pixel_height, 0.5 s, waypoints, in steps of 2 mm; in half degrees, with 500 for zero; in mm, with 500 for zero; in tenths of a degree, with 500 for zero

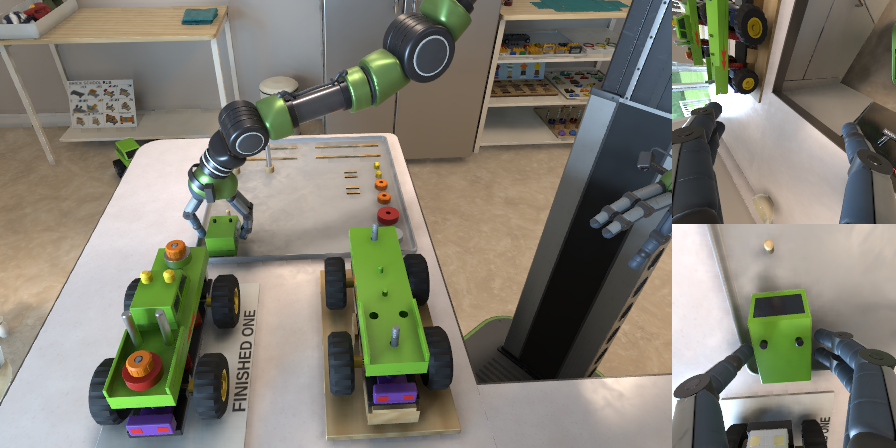R -231 610 741, 0 100 0, 100 0 6, 67, tips 0 -43 145, 12 41 147, -12 41 147. L 425 467 533, -66 72 -23, 68 69 23, 126, tips 0 75 145, 12 -74 147, -12 -74 147. Base. Camera 1567, 0 63 78, 100 0 0

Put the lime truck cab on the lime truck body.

R222229478500500500486t500508500i500492500m500492500 L623242550500500500500 B500500500
